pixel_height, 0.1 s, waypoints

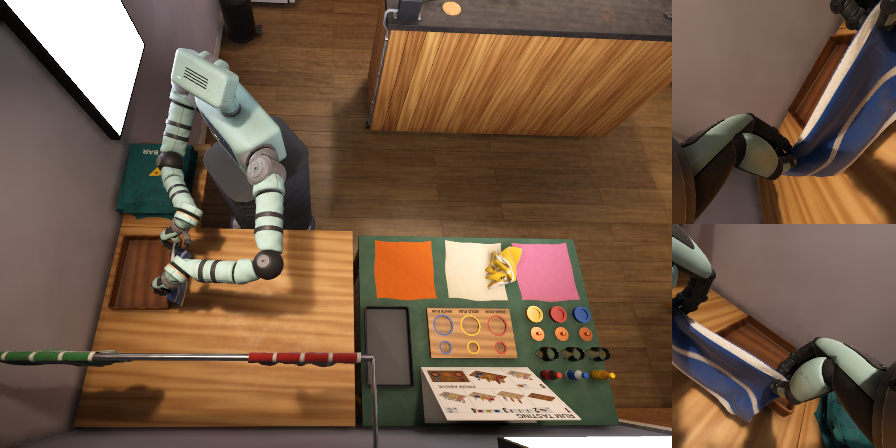R -535 1297 415, 0 97 -26, -100 0 -1, 2, tips 14 34 103, 18 48 105, 4 48 104. L -531 1300 251, 1 97 -26, 100 -1 1, 0, tips 13 -36 102, 17 -48 105, 3 -48 104. Base. Camera 1495, 4 93 37, 100 -4 0

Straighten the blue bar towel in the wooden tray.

R178249157500500500498t500511496i499493498m499497499 L172293155500500500501t501490496i500509497m500503499 B500500500
